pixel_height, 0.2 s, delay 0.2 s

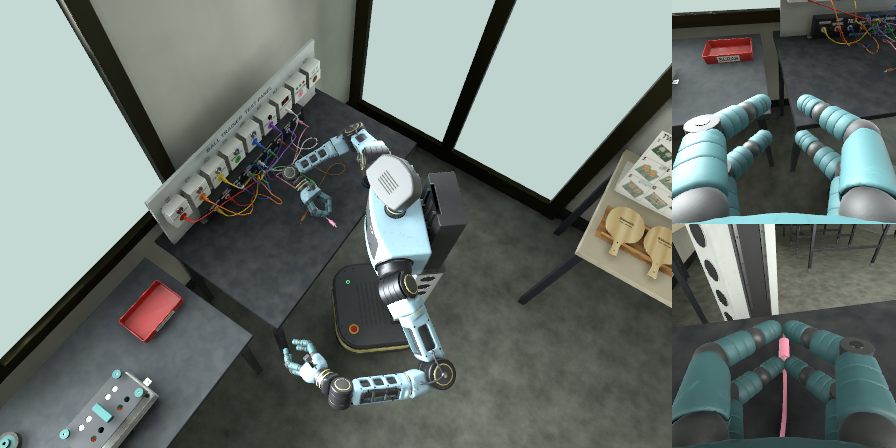R 6 1682 905, 67 31 -67, -71 0 -71, 1, tips 19 -10 128, 19 7 127, -19 7 127, -19 -7 127. L -94 1477 307, -65 42 63, 69 0 72, 21, tips 19 19 131, 19 -19 131, -19 -19 131, -19 19 131. Base. Camera 1731, 2 89 45, 100 -3 0

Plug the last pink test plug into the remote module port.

R328217026501500500516t500493504i500509504m500509504r500491504 L293349254500500500501t500500500i500500500m500500500r500500500 B500500500
